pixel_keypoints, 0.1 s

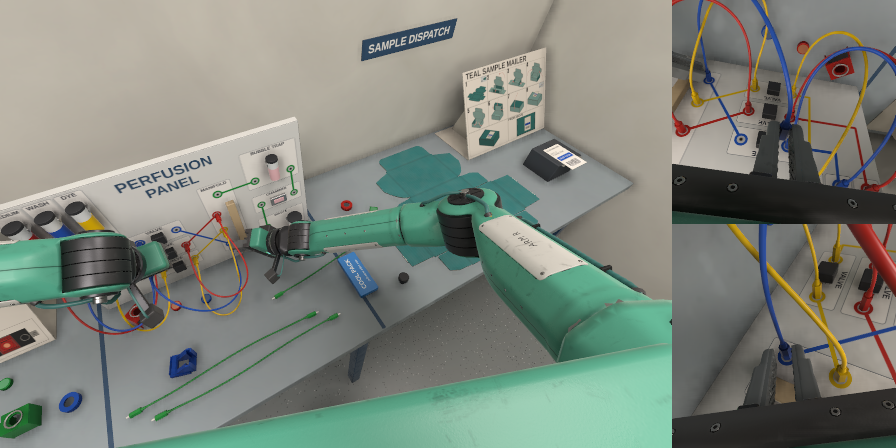R -261 61 829, -88 12 46, -47 -33 -82, 16. L -362 90 600, -26 18 95, -87 38 -31, 10. Base. Camera 759, 0 -63 -78

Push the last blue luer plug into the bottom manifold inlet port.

R441532483411540489401535489 L297557516313566516324560511 B500500500
